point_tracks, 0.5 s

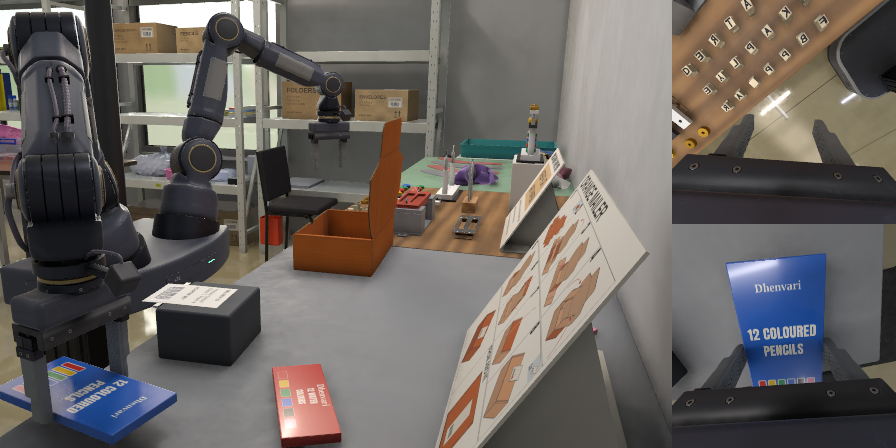R -279 181 630, -1 97 24, -46 21 -86, 89. L -20 -172 1646, 0 97 24, -89 11 -44, 70. Base. Camera 1195, 1 -97 -24
0: (70.9, 284.0, 0.601)
1: (120.8, 366.0, 0.677)
2: (37.1, 411.5, 0.583)
10: (328.1, 121.0, 1.617)
11: (313.8, 164.2, 1.626)
12: (341.9, 162.4, 1.666)
base: (0.000, 0.000, 0.000)

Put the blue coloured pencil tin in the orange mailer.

0: (115.6, 226.7, 0.663)
1: (157.9, 310.4, 0.731)
2: (85.9, 337.3, 0.652)
10: (328.1, 121.1, 1.618)
11: (313.8, 164.2, 1.627)
12: (341.9, 162.4, 1.666)
